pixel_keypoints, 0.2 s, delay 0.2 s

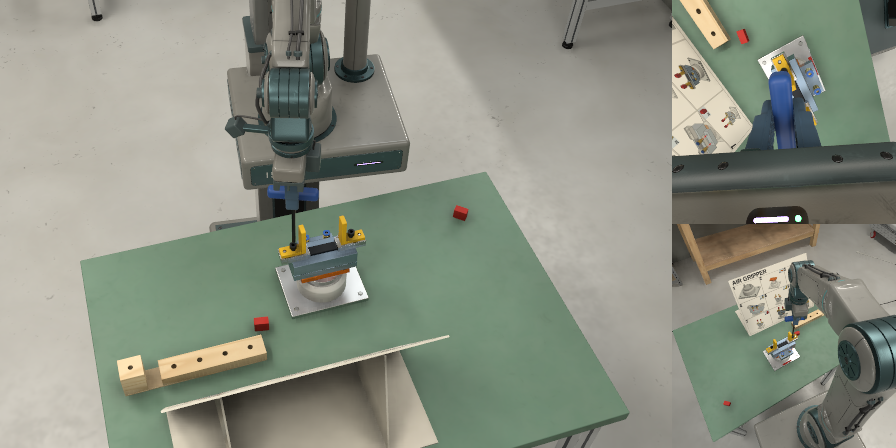R -71 -45 1380, -2 64 77, 7 -76 64, 17. Base. Camera 1292, 3 -65 -76

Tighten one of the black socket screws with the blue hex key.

R455380500460463505453452495 B500500500
